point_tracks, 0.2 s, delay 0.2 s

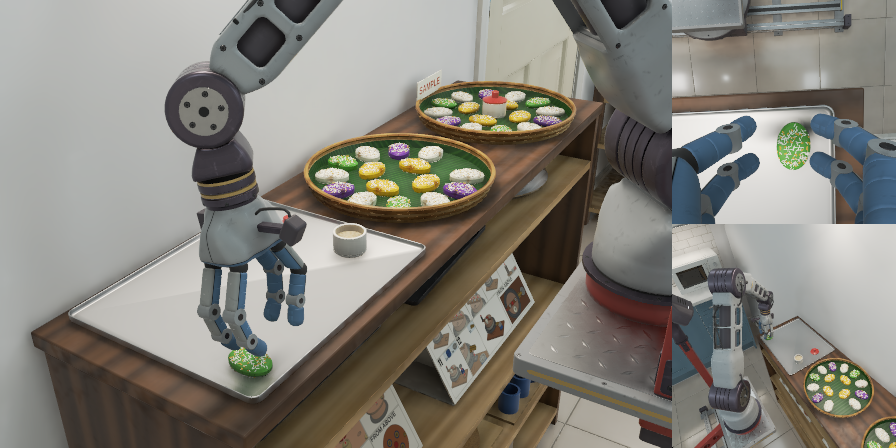R -79 112 836, 19 92 35, -58 40 -71, 45, tips 18 -30 147, 18 31 147, -18 31 146, -18 -30 146. Camera 544, -3 -89 -46
0: (237.4, 224.9, 0.794)
1: (281.9, 310.6, 0.859)
2: (243.6, 339.7, 0.813)
3: (0.018, -0.030, 0.147)
4: (0.018, 0.031, 0.147)
5: (-0.018, 0.031, 0.146)
6: (-0.018, -0.030, 0.146)

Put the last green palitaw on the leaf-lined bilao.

0: (232.7, 240.4, 0.796)
1: (277.9, 326.2, 0.859)
2: (238.4, 355.1, 0.813)
6: (-0.018, -0.031, 0.146)
